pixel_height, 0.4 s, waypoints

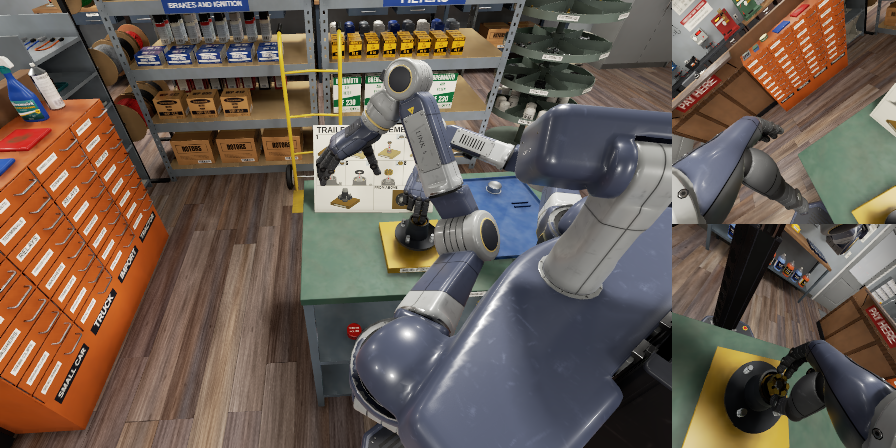R 234 663 740, -1 100 0, -35 -1 -94, 32, tips 15 23 124, 24 70 125, 7 70 125, -10 40 66, -21 40 59. L 24 438 630, 8 99 7, 100 -8 -2, 96, tips 15 12 123, 21 -106 124, 4 -106 125, -13 -107 122, -28 -104 102. Base. Camera 813, -1 69 73, 100 2 0

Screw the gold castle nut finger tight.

R420212150500489499495t500499500i500494500m500497500r500500499l500500500 L350171375500500500500 B500500500
